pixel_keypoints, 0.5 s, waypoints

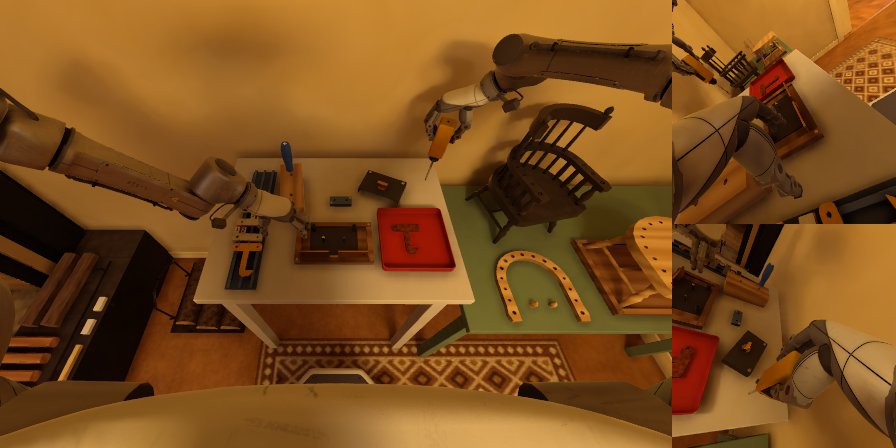R 290 -240 722, 2 54 84, -90 -36 25, 36, tips 14 23 134, 25 75 136, 7 75 135, -11 76 131. L -140 26 721, 3 56 83, -100 6 -1, 93, tips 10 4 134, 25 -106 135, 7 -106 135, -11 -44 71. Base. Head 0 55. Camera 680, 0 -57 -82

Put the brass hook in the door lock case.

R621305498612370501597365496t505539486i497478493m499488496r500495499 L397490524392529520430526519t500500500i500500500m500500500r500500500 B500500500
